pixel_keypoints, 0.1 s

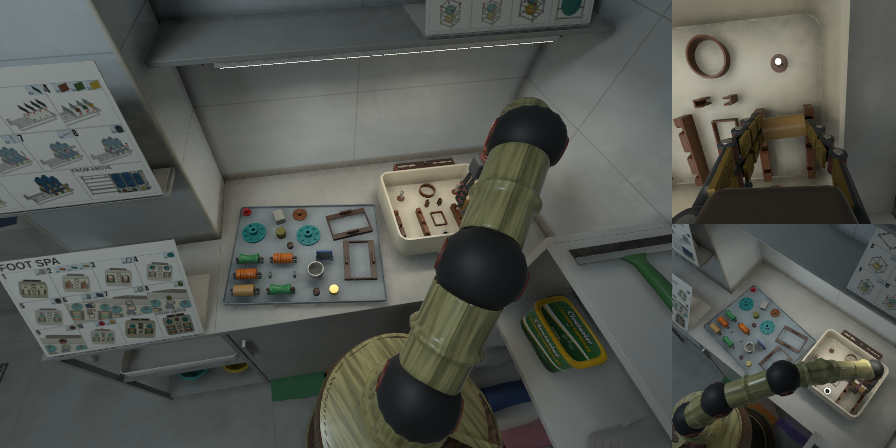R 463 -88 1083, -1 59 81, 99 -8 7, 60. Base. Camera 1738, 0 -59 -81

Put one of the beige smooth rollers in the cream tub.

R645425507622463507642461505
